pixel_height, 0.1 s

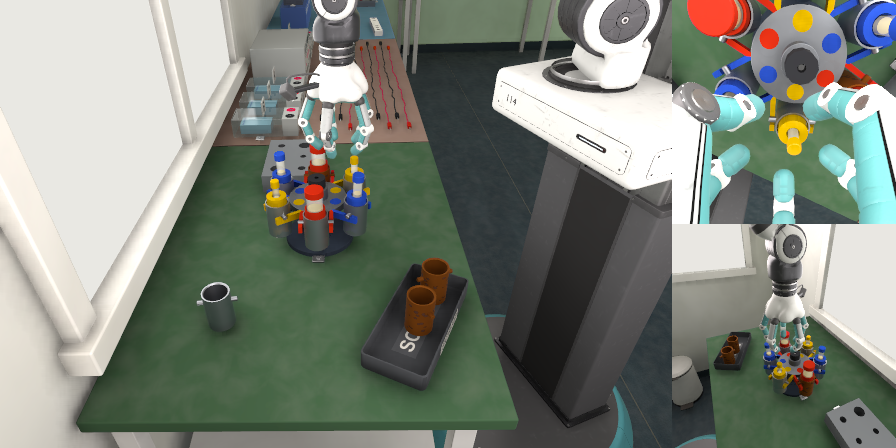R -6 404 815, -1 100 -1, 35 1 94, 58, tips 0 -37 147, 35 -12 146, 22 30 147, -22 30 146, -35 -11 147. Base. Camera 615, -2 59 81, 100 3 0

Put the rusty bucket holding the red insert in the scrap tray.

R326132211501518500500t500500499i500500500m500500499r500500500l500500500 B500500500
